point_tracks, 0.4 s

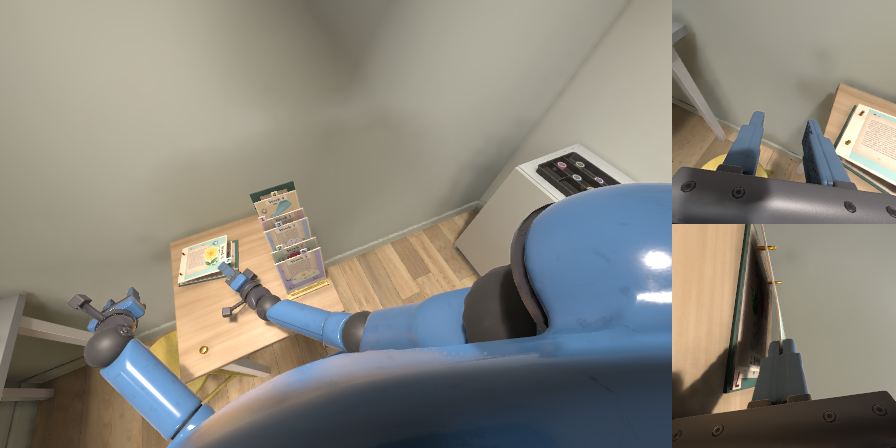R -371 144 830, -79 -46 41, -16 -48 -86, 2. L -580 204 683, -57 -19 80, 75 -52 41, 42. Base. Camera 1620, 0 -56 -83
0: (246.5, 287.0, 0.781)
1: (224.9, 267.7, 0.839)
2: (221.3, 265.5, 0.820)
10: (116.4, 319.7, 0.587)
11: (134.4, 290.8, 0.696)
12: (109.6, 305.3, 0.670)
base: (0.000, 0.000, 0.000)

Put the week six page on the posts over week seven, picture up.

0: (246.2, 287.0, 0.781)
1: (226.1, 268.5, 0.847)
2: (219.5, 264.5, 0.812)
10: (116.4, 319.7, 0.587)
11: (134.5, 290.8, 0.696)
12: (109.6, 305.3, 0.670)
